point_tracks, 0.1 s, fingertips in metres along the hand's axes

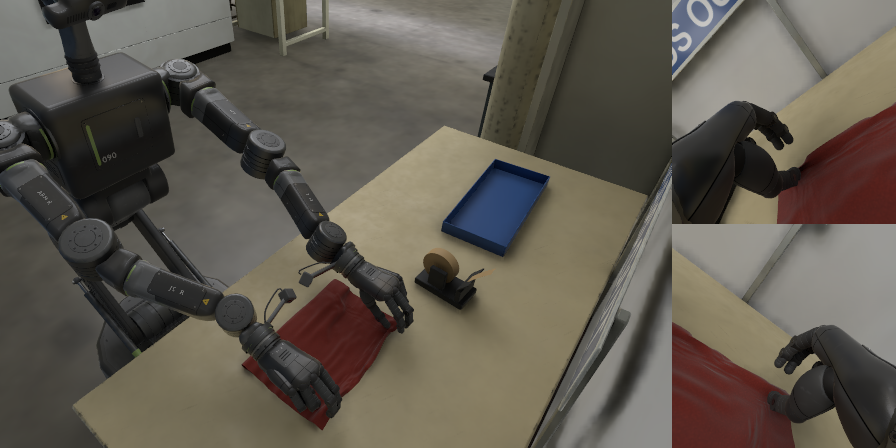R -22 321 808, 41 87 28, 65 -7 -75, 30, tips 15 25 124, 24 69 125, 6 69 125, -10 41 64, -21 39 59. L 120 207 941, 42 86 29, -66 7 75, 30, tips 15 -25 124, 23 -69 125, 7 -69 125, -10 -40 64, -22 -40 58. Base. Camera 1592, 0 -76 -64
0: (293.1, 350.1, 0.774)
1: (314.1, 399.9, 0.826)
2: (331.7, 406.3, 0.789)
3 thumb: (0.015, 0.025, 0.124)
4 index: (0.024, 0.069, 0.125)
5 middle: (0.006, 0.069, 0.125)
6 ring: (-0.010, 0.041, 0.064)
7 little: (-0.021, 0.039, 0.059)
10: (369.9, 274.8, 0.907)
11: (384.0, 321.6, 0.959)
12: (402.0, 323.8, 0.922)
13 thumb: (0.015, -0.025, 0.124)
14 index: (0.023, -0.069, 0.125)
15 middle: (0.007, -0.069, 0.125)
16 ring: (-0.010, -0.040, 0.064)
17 little: (-0.022, -0.040, 0.058)
base: (0.000, 0.000, 0.000)

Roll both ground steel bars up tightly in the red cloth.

0: (294.5, 350.1, 0.772)
1: (316.4, 400.7, 0.824)
2: (337.0, 407.2, 0.778)
3 thumb: (0.015, 0.017, 0.124)
4 index: (0.024, 0.074, 0.125)
5 middle: (0.006, 0.074, 0.125)
6 ring: (-0.010, 0.040, 0.065)
10: (371.1, 275.0, 0.904)
11: (386.4, 322.7, 0.955)
12: (406.4, 324.2, 0.912)
13 thumb: (0.015, -0.020, 0.124)
14 index: (0.023, -0.074, 0.125)
15 middle: (0.007, -0.074, 0.125)
16 ring: (-0.010, -0.040, 0.066)
17 little: (-0.022, -0.040, 0.059)
